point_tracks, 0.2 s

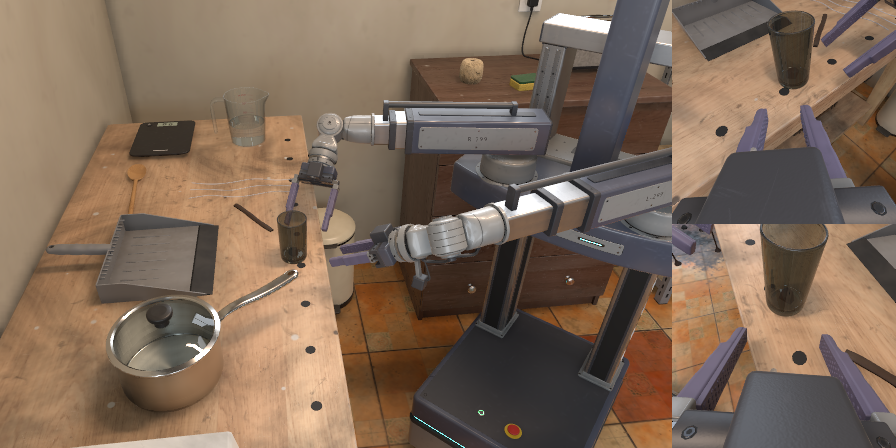R -68 -4 1259, -23 94 -27, -96 -17 23, 80. L 11 63 1115, -77 17 62, 47 -51 72, 35. Camera 757, 0 -82 -58
0: (317.4, 173.3, 1.291)
1: (326.0, 225.1, 1.247)
2: (284.3, 217.8, 1.270)
10: (389.7, 245.7, 1.041)
11: (346.6, 246.9, 1.135)
12: (333.9, 261.9, 1.096)

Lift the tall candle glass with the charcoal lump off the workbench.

0: (316.8, 174.4, 1.287)
1: (325.4, 226.5, 1.243)
2: (283.6, 219.1, 1.266)
